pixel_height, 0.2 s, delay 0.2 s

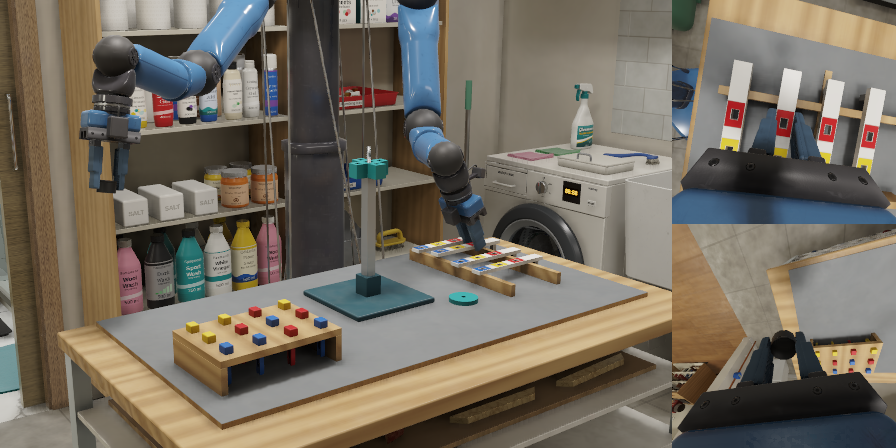R -406 330 1536, -7 97 -25, 83 20 52, 33. L 311 557 1940, 35 91 24, 58 0 -82, 23. Base. Camera 612, 0 26 97, 100 0 0

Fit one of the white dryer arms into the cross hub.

R106182283500500500488 L472223101495517496489 B500500500
